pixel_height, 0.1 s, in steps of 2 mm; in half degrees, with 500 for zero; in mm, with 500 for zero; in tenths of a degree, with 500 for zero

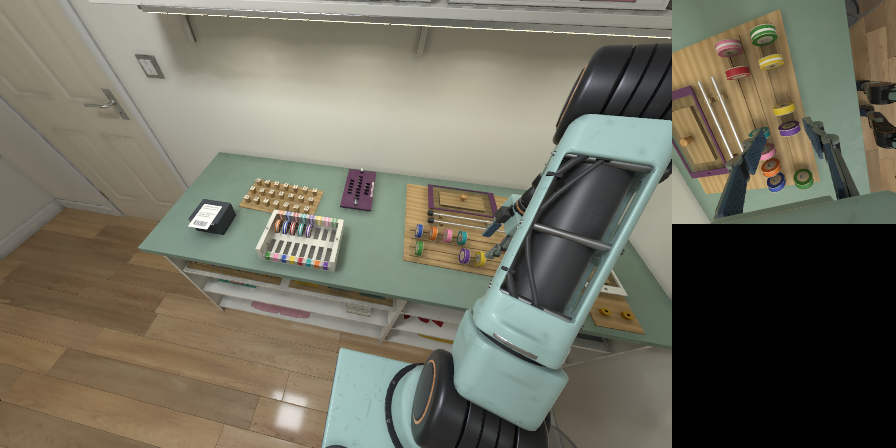R 484 625 428, 2 99 12, -21 12 -97, 66. Base. Camera 1563, 0 78 63, 100 0 0

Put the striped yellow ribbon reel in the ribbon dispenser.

R505247464499501500500 B500500500
